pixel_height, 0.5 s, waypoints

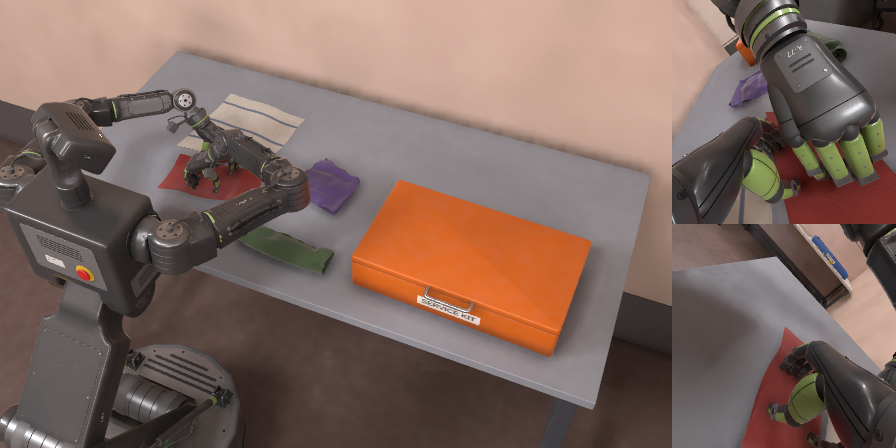R -409 1546 1555, 1 100 5, -94 0 33, 50, tips 14 14 124, 21 79 125, 4 79 125, -13 79 122, -28 82 109. L -373 1546 1634, -3 99 -14, -94 2 35, 50, tips 15 -14 124, 21 -80 125, 4 -79 125, -12 -80 122, -27 -82 110. Base. Camera 1562, -2 74 67, 100 2 0

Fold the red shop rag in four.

R204186013500500500491t501505500i500495501m500495500r500495500l500494500 L219167013500500500491t500494500i500505500m500504501r500505500l500503500 B500500500
